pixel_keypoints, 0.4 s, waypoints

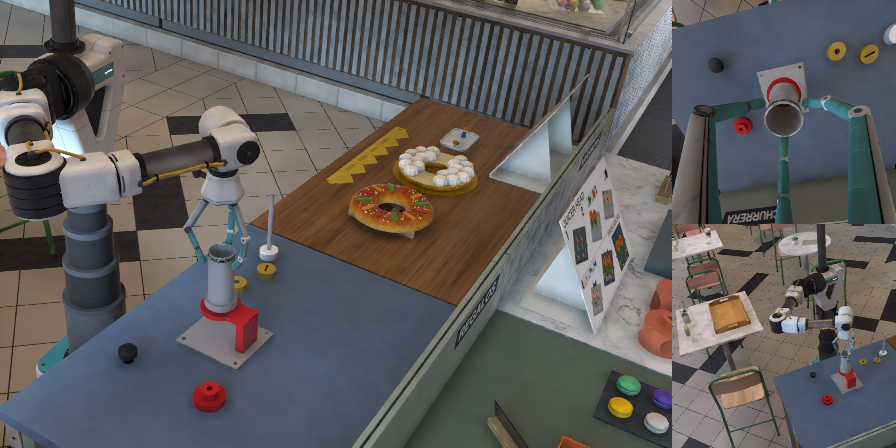R -238 68 1661, -9 85 53, 94 -10 32, 64, tips 0 -38 200, 33 19 199, -33 19 199. Base. Camera 1170, 9 -84 -53

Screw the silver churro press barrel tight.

R386475500367551501403545500t500505500i496498500m504498500 B500500500
